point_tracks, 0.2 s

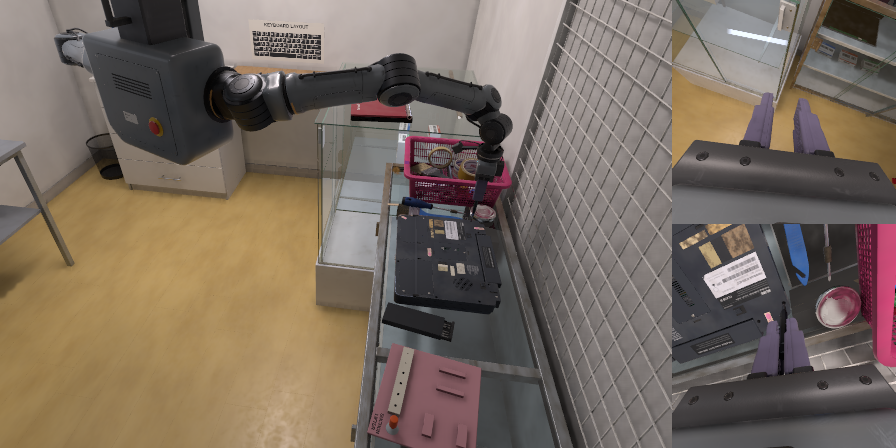R 420 -86 1243, -2 80 60, 31 -57 76, 9. L -395 -495 1623, 73 52 44, 4 60 -80, 26. Base. Camera 1758, 2 -80 -60
0: (487.1, 157.7, 1.171)
1: (477.3, 196.5, 1.232)
2: (477.8, 191.4, 1.254)
10: (205.3, 73.3, 1.570)
11: (231.4, 96.6, 1.604)
12: (233.2, 92.3, 1.641)
base: (0.000, 0.000, 0.000)

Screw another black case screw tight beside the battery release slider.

0: (486.9, 156.6, 1.160)
1: (478.3, 195.1, 1.224)
2: (476.3, 191.3, 1.240)
10: (205.4, 73.4, 1.570)
11: (231.5, 96.7, 1.604)
12: (233.3, 92.3, 1.641)
